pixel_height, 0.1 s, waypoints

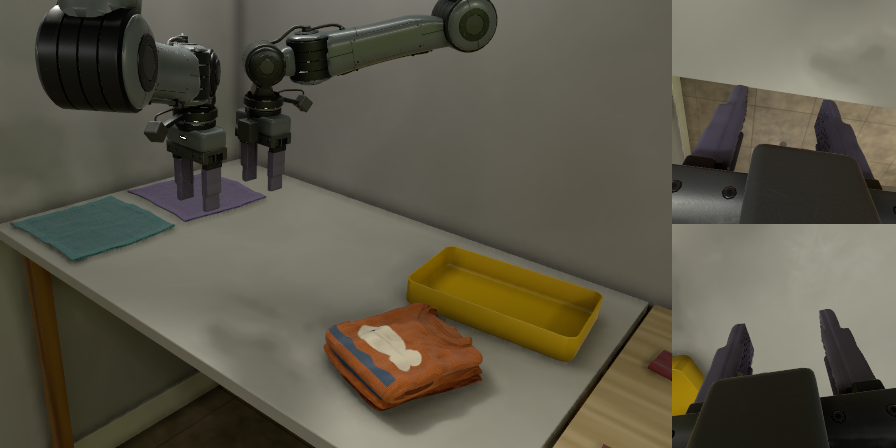R -112 395 1088, 0 100 0, -76 0 65, 57. L -207 395 977, 0 100 0, 76 0 -65, 57. Base. Camera 612, 2 40 92, 100 -6 0

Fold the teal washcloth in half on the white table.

R259176217500500499500 L194195217500501501500 B501500499
